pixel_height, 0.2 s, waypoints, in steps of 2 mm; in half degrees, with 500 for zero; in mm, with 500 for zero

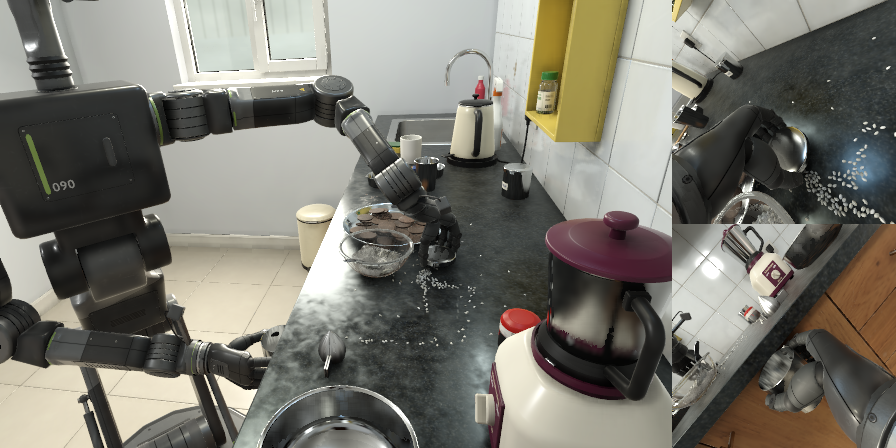R -138 556 655, 84 9 54, 54 0 -84, 68, tips 15 6 124, 20 88 125, 4 89 125, -13 89 121, -28 89 109. L 199 477 835, 1 100 1, -82 1 -57, 72, tips 14 -2 124, 22 -89 125, 4 -89 125, -13 -82 121, -28 -84 109. Camera 1410, -3 42 91, 100 6 0

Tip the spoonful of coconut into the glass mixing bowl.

R281343427500500500486t501522498i500489500m500494500r500496501l500500500 L436253467500489499485t502469498i499518499m500509499r500503499
